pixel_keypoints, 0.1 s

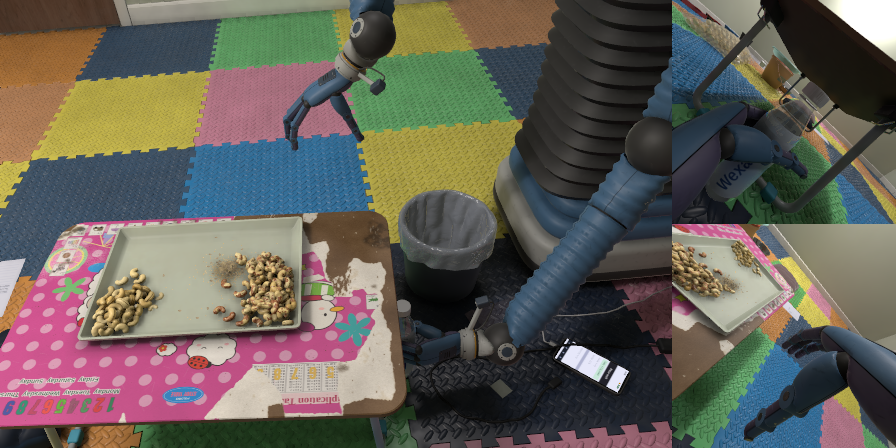R -18 -177 1159, 5 74 67, -100 9 -2, 116, tips 15 -27 139, 23 111 142, 6 111 142, -11 111 137. L 118 208 1182, -76 -38 53, 65 -53 54, 28, tips 14 -14 146, 22 -63 140, 5 -53 141, -11 -60 136. Camera 1077, -5 -74 -67

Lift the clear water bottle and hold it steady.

R487296500522369500459377500 L601683500558634497549649504t500482500i500508498m500506498r500504499
